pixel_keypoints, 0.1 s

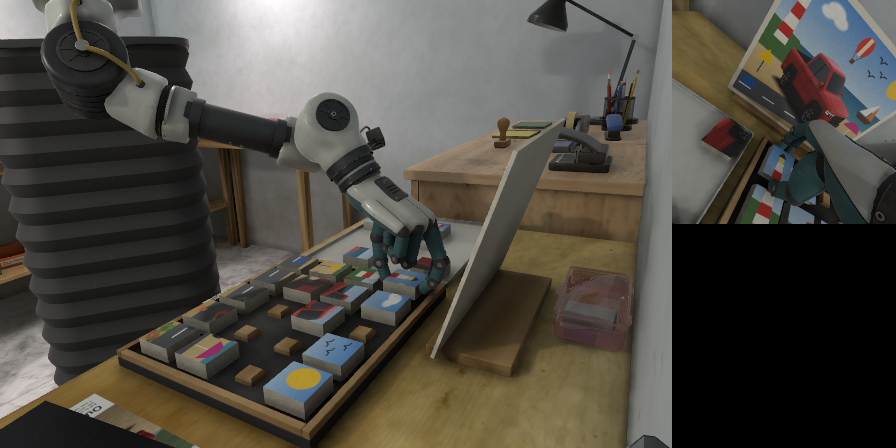R 93 69 622, 5 96 29, 84 12 -53, 43, tips 15 18 125, 24 76 125, 7 76 126, -10 42 56, -22 41 51. Base. Camera 292, -5 -95 -29

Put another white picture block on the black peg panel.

R568444498545569501594583495t500497500i500504500m500504500r500500500l500500500 B500500500
